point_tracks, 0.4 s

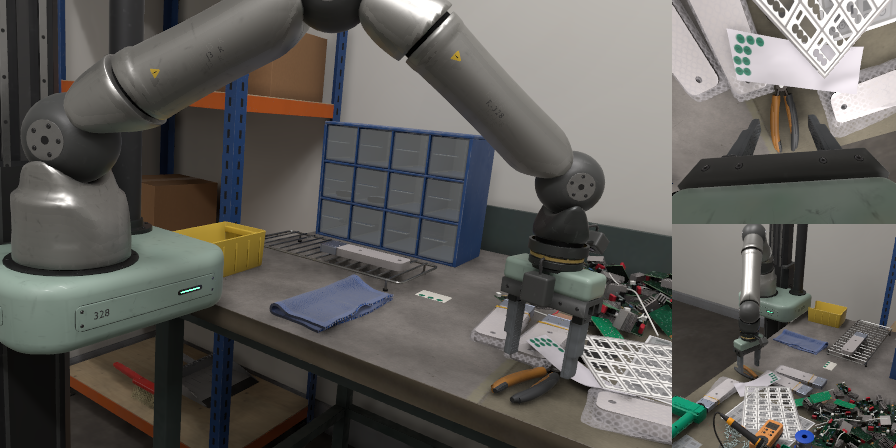R 261 169 694, -8 98 20, 65 21 -73, 68. Camera 322, 9 -98 -20
0: (553.9, 264.5, 0.670)
1: (508.1, 341.7, 0.726)
2: (571.7, 368.2, 0.662)

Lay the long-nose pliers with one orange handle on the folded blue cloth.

0: (551.2, 270.7, 0.669)
1: (505.5, 347.5, 0.725)
2: (568.9, 374.6, 0.661)
